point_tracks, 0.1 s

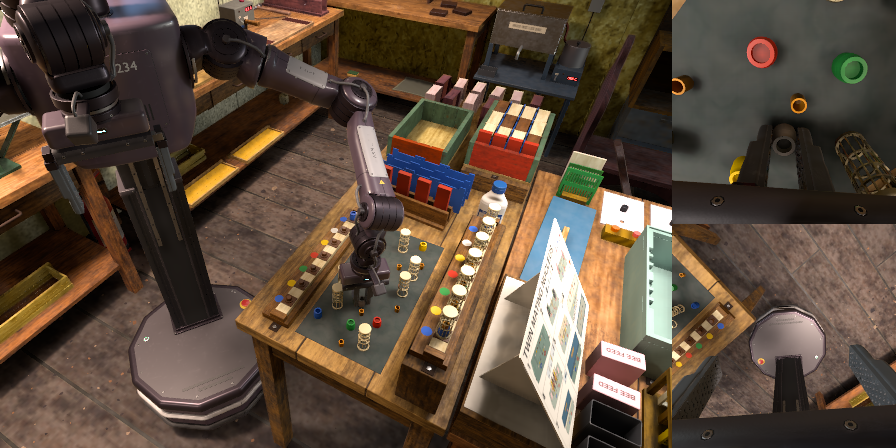R -292 -45 588, -2 74 68, -90 28 -33, 110. L 64 188 1054, -2 73 68, -98 12 -16, 20. Base. Camera 864, 2 -74 -68
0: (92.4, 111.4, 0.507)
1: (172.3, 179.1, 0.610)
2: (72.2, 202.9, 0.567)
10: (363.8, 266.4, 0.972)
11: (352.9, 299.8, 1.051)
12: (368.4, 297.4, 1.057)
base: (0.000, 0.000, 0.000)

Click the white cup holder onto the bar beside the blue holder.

0: (92.5, 111.4, 0.507)
1: (172.4, 179.1, 0.610)
2: (72.2, 202.8, 0.567)
10: (363.8, 264.6, 0.968)
11: (354.9, 297.9, 1.047)
12: (366.5, 296.1, 1.052)
